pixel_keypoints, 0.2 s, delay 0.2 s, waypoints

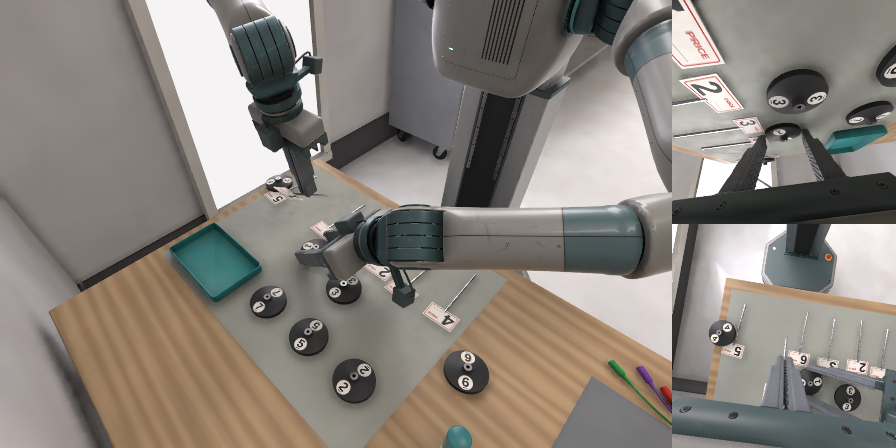R -53 -68 696, 16 61 77, 70 48 -53, 3. L -34 41 686, -51 9 86, -72 50 -48, 59. Camera 524, -4 -72 -69

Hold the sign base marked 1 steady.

R470356475462452441469459444 L512525481462545488491515481
